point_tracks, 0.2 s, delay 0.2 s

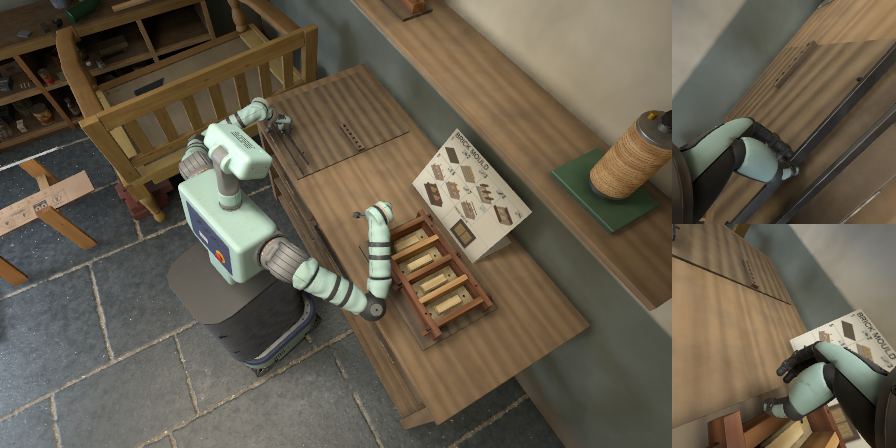R 168 -19 1445, 0 50 87, 45 -78 44, 32, tips 12 17 104, 18 62 105, 3 62 106. L -222 -412 1787, 1 50 87, -88 42 -23, 1, tips 13 -31 105, 18 -45 105, 4 -44 106. Base. Camera 1388, 0 -50 -87
0: (384.7, 199.9, 1.341)
1: (378.3, 223.5, 1.433)
2: (384.0, 212.4, 1.456)
3: (0.012, 0.017, 0.104)
4: (0.018, 0.062, 0.105)
5: (0.003, 0.062, 0.106)
10: (282.6, 111.9, 1.683)
11: (283.7, 132.4, 1.785)
12: (287.9, 130.7, 1.790)
13: (0.013, -0.031, 0.105)
14: (0.018, -0.045, 0.105)
15: (0.004, -0.044, 0.106)
base: (0.000, 0.000, 0.000)

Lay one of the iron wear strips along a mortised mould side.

0: (384.7, 200.0, 1.340)
1: (378.2, 223.6, 1.433)
2: (384.0, 212.5, 1.456)
3: (0.012, 0.017, 0.105)
5: (0.003, 0.062, 0.105)
10: (281.9, 109.0, 1.669)
11: (283.2, 129.8, 1.771)
12: (287.2, 128.2, 1.775)
13: (0.014, -0.042, 0.101)
14: (0.017, -0.039, 0.103)
15: (0.004, -0.040, 0.103)
